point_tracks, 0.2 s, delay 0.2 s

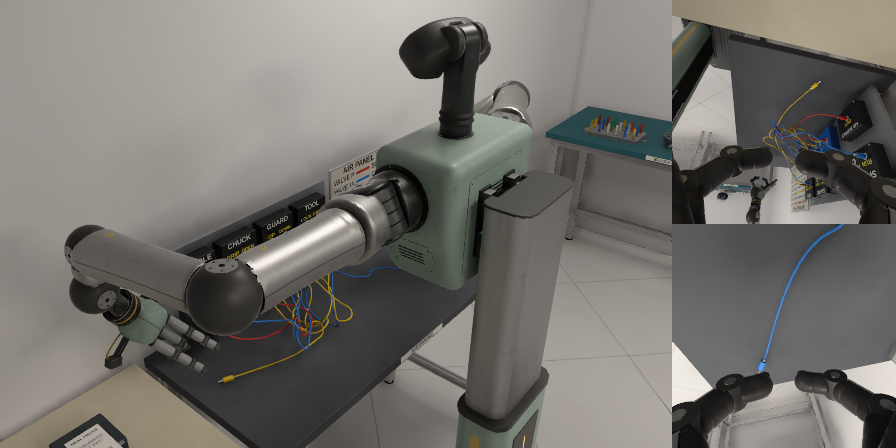R 295 15 1919, 19 66 72, -70 -43 57, 16, tips 0 -18 129, 23 102 129, 0 16 131, -23 103 129. L -315 224 1174, 32 50 80, -84 -24 48, 17, tips 0 18 128, 23 -100 131, 0 -16 131, -23 -100 131. Base. Camera 1077, -2 -88 -47
0: (425.8, 201.4, 1.832)
1: (433.4, 230.2, 1.909)
2: (424.3, 225.3, 1.929)
3: (0.000, -0.018, 0.129)
4: (0.023, 0.102, 0.129)
5: (0.000, 0.016, 0.131)
6: (-0.023, 0.103, 0.129)
10: (134.8, 315.9, 1.078)
11: (164.4, 336.5, 1.183)
12: (178.1, 342.8, 1.165)
13: (0.000, 0.018, 0.128)
14: (0.023, -0.100, 0.131)
15: (0.000, -0.016, 0.131)
16: (-0.023, -0.100, 0.131)
base: (0.000, 0.000, 0.000)

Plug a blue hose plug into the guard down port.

0: (446.0, 208.4, 1.915)
1: (457.0, 237.9, 1.976)
2: (450.6, 232.4, 2.004)
3: (0.000, -0.019, 0.129)
4: (0.023, 0.102, 0.130)
5: (0.000, 0.017, 0.131)
10: (134.9, 315.8, 1.078)
11: (164.6, 336.3, 1.183)
12: (178.3, 342.7, 1.165)
13: (0.000, 0.018, 0.129)
14: (0.023, -0.104, 0.128)
15: (0.000, -0.017, 0.130)
16: (-0.023, -0.104, 0.128)
